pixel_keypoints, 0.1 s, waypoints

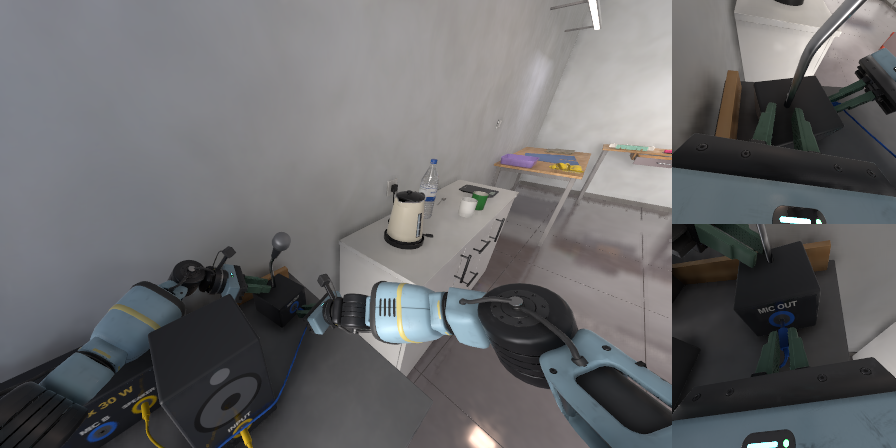R -95 256 658, -69 26 67, 56 -40 73, 13. L -218 188 685, 73 26 63, 51 41 -76, 24. Base. Camera 1364, 0 -88 -47

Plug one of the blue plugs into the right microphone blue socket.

R486622529458626534462619519 L389594517431608517427594516 B500500500
